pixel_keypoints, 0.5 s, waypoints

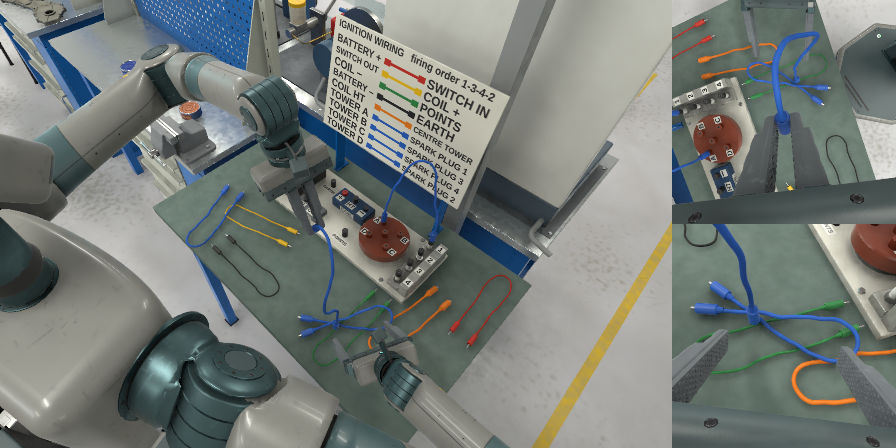R 63 266 972, -25 -10 96, 94 -27 21, 120. L -44 1 788, 22 68 70, -83 51 -24, 14. Base. Camera 1005, 1 -61 -80

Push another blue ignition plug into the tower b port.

R543696500 L447442662468519599476511596 B500500500
